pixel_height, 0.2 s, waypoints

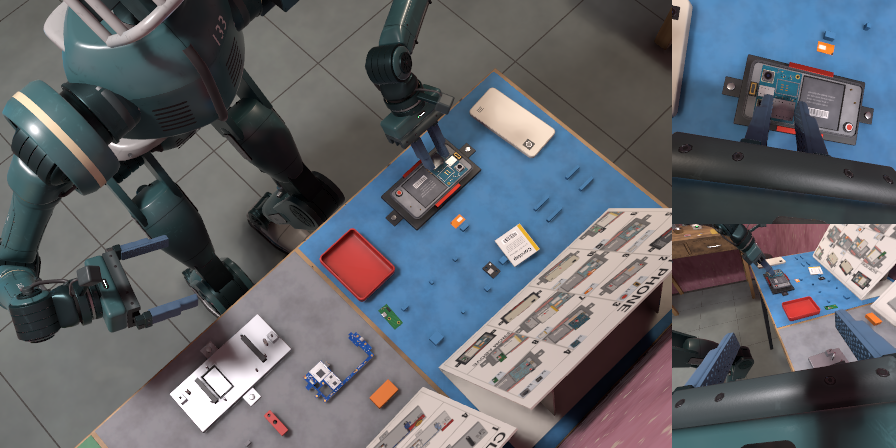R -308 1199 408, 85 32 41, 48 -18 -86, 110. L 106 1356 670, 39 82 -41, -72 0 -69, 26. Base. Camera 1400, -5 93 37, 100 5 0

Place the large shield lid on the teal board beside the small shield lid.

R174271201 L434156041500500500497
